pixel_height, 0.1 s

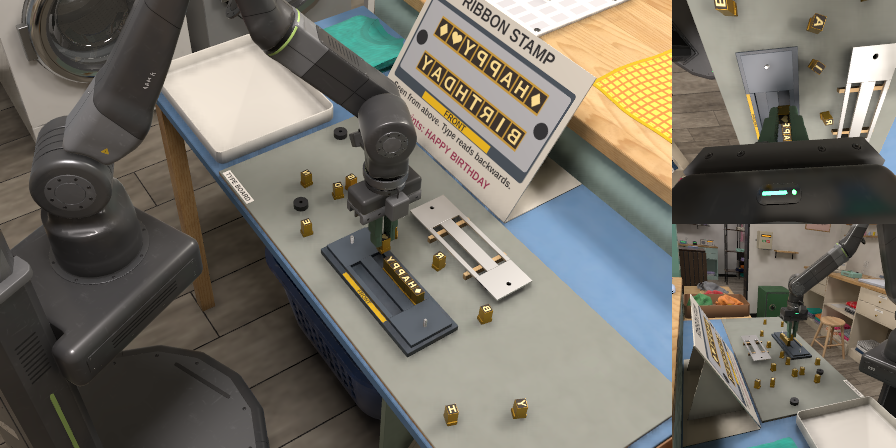R 68 980 912, 0 100 -1, 85 0 53, 15. Base. Camera 1072, -1 72 69, 100 1 0

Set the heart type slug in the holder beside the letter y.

R381239080500500500485 B500500500
